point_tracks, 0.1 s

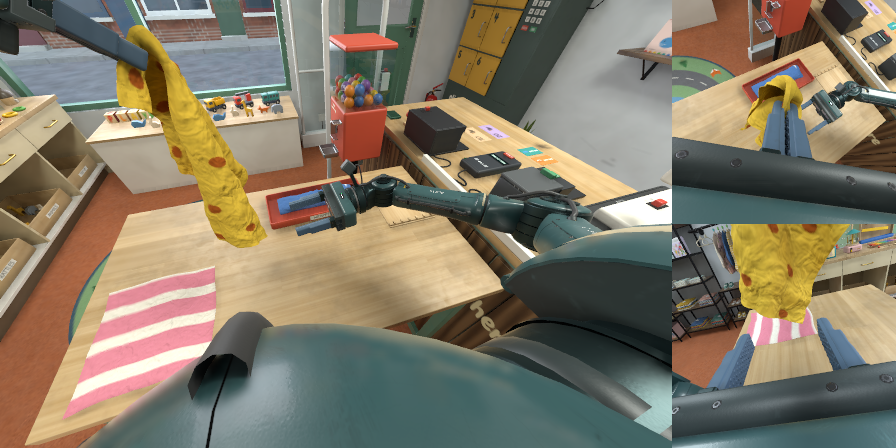R -85 -15 504, -95 30 -12, -31 -71 63, 71. L -229 -187 248, 33 -8 94, 90 31 -29, 2. Base. Head -20 48. Camera 1360, 0 -67 -74
0: (347.4, 200.9, 0.518)
1: (301.5, 231.1, 0.475)
2: (293.4, 203.0, 0.533)
10: (-109.6, -69.9, 0.135)
11: (134.9, 55.2, 0.245)
12: (122.3, 53.4, 0.251)
base: (0.000, 0.000, 0.000)
head: (-0.350, 0.839)

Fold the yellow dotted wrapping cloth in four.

0: (347.6, 205.4, 0.514)
1: (299.2, 232.9, 0.475)
2: (293.8, 204.9, 0.531)
10: (-109.8, -70.0, 0.135)
11: (134.3, 55.1, 0.245)
12: (122.8, 53.5, 0.251)
